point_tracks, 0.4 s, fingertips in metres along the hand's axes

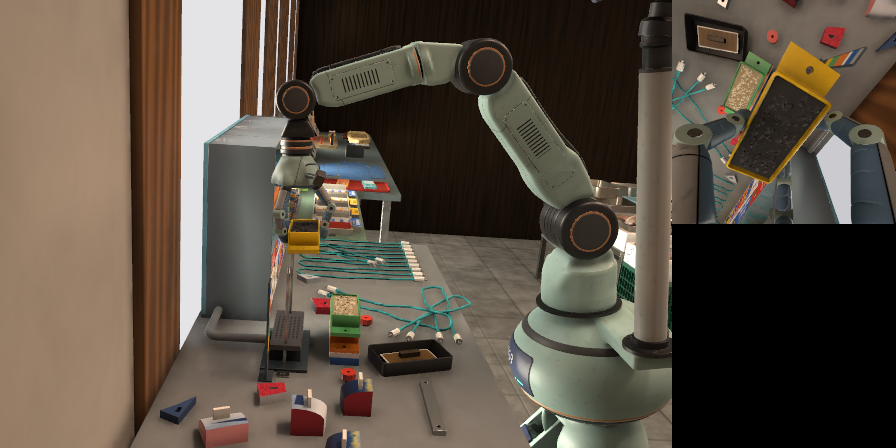R -75 15 1249, 0 98 20, -100 0 -1, 71, tips 0 -48 147, 35 21 146, -36 21 146. Base. Camera 577, 7 -97 -25
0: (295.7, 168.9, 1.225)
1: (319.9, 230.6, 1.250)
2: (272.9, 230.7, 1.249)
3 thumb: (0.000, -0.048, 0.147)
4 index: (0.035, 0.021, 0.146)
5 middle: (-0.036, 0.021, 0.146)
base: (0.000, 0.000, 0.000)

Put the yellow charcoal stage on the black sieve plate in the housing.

0: (282.2, 175.9, 1.221)
1: (303.0, 237.7, 1.245)
2: (263.5, 237.8, 1.244)
3 thumb: (0.000, -0.035, 0.145)
4 index: (0.032, 0.012, 0.145)
5 middle: (-0.033, 0.012, 0.145)
